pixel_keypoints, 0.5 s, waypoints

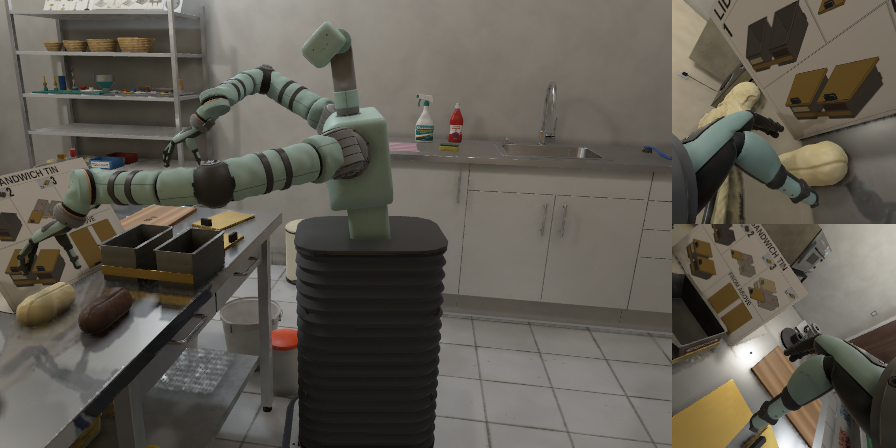R -444 -174 1556, -1 96 29, -100 -1 -1, 81, tips 13 -10 103, 18 89 104, 3 90 105. L -617 93 1160, -1 95 30, 97 -7 24, 81, tips 13 10 103, 18 -89 104, 3 -89 105. Base. Camera 538, 2 -96 -29

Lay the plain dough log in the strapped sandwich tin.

R345348499 L201492483234568487182577479t500500500i500499500m500501500 B500501500
